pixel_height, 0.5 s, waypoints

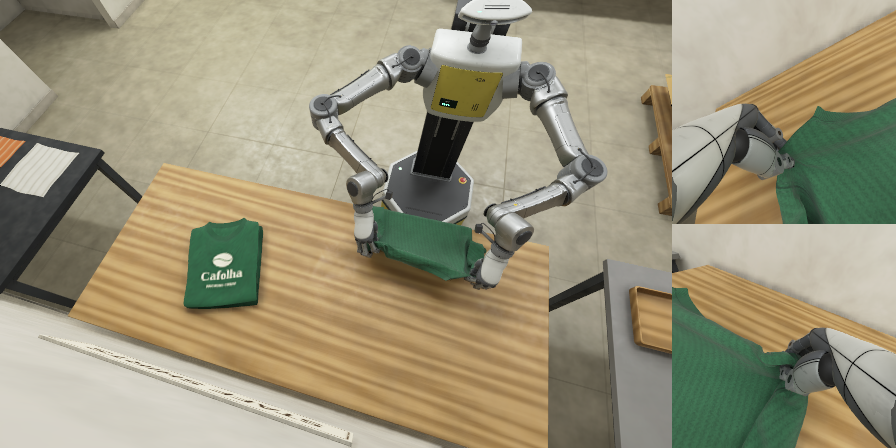R 77 1095 487, 32 95 0, -27 9 -96, 3, tips 23 70 123, 29 81 136, 7 97 135, -12 97 132. L 386 1094 347, -15 98 14, 27 -9 96, 0, tips 18 -46 134, 27 -56 136, 6 -52 136, -11 -51 132. Base. Camera 1220, -5 89 46, 100 6 0

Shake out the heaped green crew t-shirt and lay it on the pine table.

R375240126500500500497t503516487i496483497m500499500r500500500 L470276127500500500500t506459476i491526487m499513492r500499500 B520500500
